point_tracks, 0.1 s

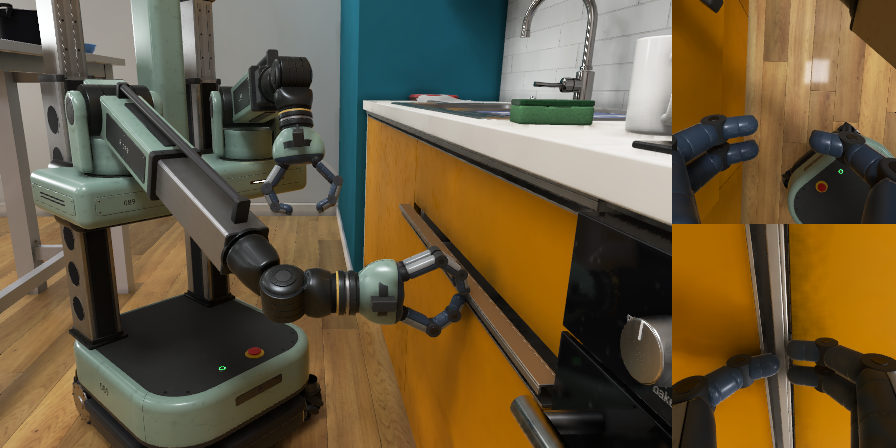R 175 91 674, 100 0 5, 1 -97 -26, 5, tips 0 -12 130, 12 10 131, -12 10 131. L -54 -18 860, 10 99 -6, -99 10 -3, 40, tips 0 29 130, 12 -28 131, -12 -28 131. Camera 902, 1 -97 -26
0: (376.3, 291.5, 0.668)
1: (464.1, 299.0, 0.677)
2: (465.4, 282.1, 0.670)
3: (0.000, -0.012, 0.130)
4: (0.012, 0.010, 0.131)
5: (-0.012, 0.010, 0.131)
10: (297.3, 143.9, 0.866)
11: (286.6, 214.2, 0.859)
12: (321.3, 210.8, 0.861)
13: (0.000, 0.029, 0.130)
14: (0.012, -0.028, 0.131)
15: (-0.012, -0.028, 0.131)

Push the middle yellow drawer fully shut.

0: (388.0, 291.5, 0.668)
1: (475.8, 297.3, 0.676)
2: (476.9, 283.6, 0.671)
3: (0.000, 0.002, 0.121)
4: (0.012, -0.005, 0.122)
5: (-0.012, -0.005, 0.121)
10: (297.1, 143.9, 0.866)
11: (286.5, 214.1, 0.859)
12: (321.1, 210.7, 0.860)
14: (0.012, -0.028, 0.130)
